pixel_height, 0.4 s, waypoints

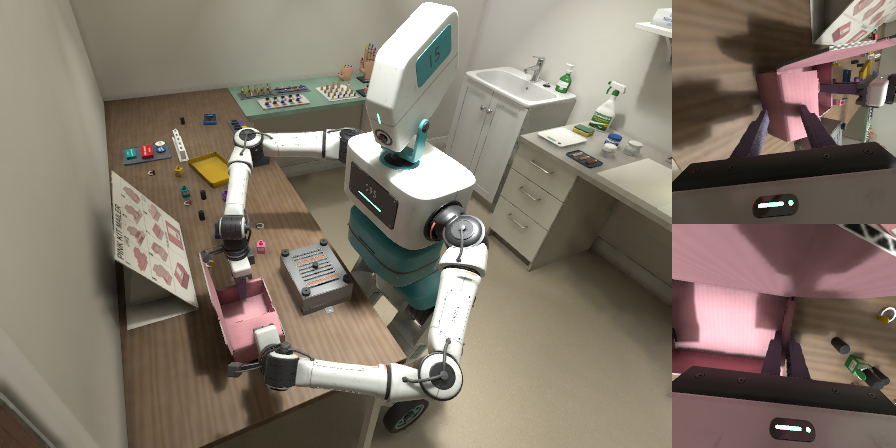R -232 926 774, 0 100 0, -41 0 91, 9. L -141 880 572, -29 69 66, -28 -72 63, 58. Base. Camera 953, 3 64 77, 100 -5 0

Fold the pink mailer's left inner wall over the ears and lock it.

R241292027500500500491 L259338068467500486501 B500500500
